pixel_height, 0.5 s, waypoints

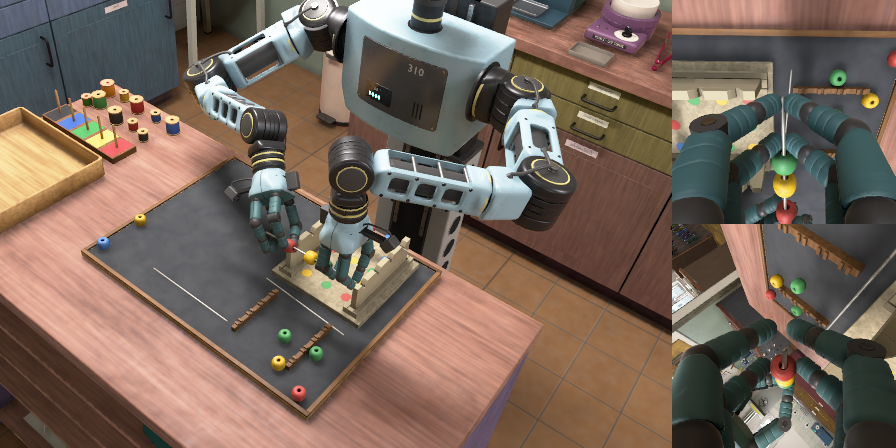R -34 819 842, 19 55 -81, 42 70 58, 6, tips 19 -13 129, 19 10 128, -19 17 130, -19 -18 130. L 79 807 769, 5 100 -3, -60 0 -80, 0, tips 19 7 131, 19 -9 131, -19 -8 131, -19 8 131. Base. Camera 949, 5 67 74, 100 -8 0

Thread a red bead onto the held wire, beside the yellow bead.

R278244131500500500525t500489502i500515503m500508501r500493501 L343274143t500496498i500506497m500505498r500494497
